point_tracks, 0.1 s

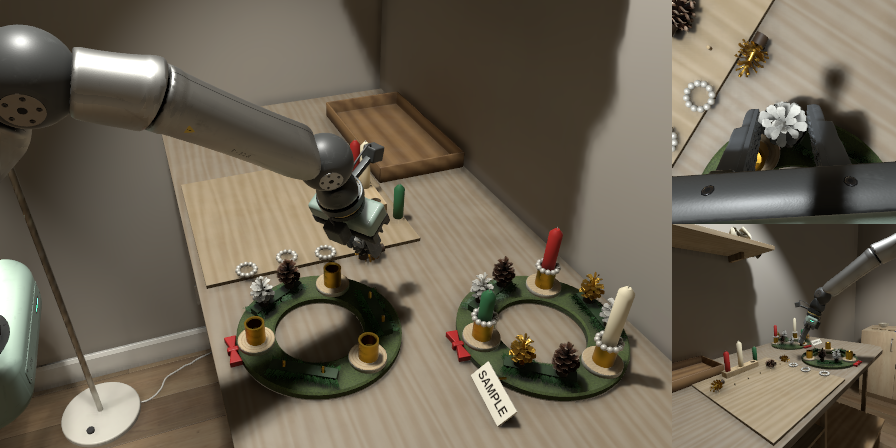R 45 34 974, 27 52 81, 82 31 -47, 37. Camera 1572, -1 -82 -57
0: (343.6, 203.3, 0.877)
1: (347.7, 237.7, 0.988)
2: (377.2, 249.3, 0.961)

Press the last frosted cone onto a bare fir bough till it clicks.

0: (354.0, 225.5, 0.837)
1: (360.8, 260.2, 0.945)
2: (384.5, 270.1, 0.924)
